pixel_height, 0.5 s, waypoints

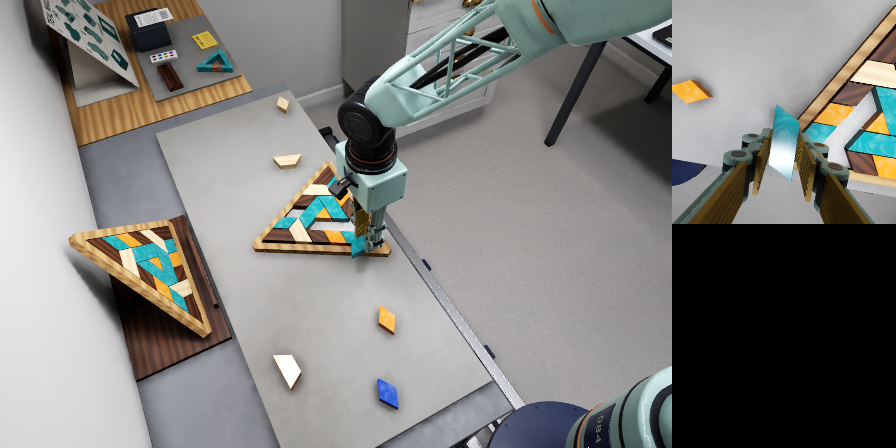R 56 822 557, 1 100 -1, -48 2 88, 32. Base. Camera 926, -1 81 58, 100 1 0

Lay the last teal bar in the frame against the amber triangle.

R333213096501542501490
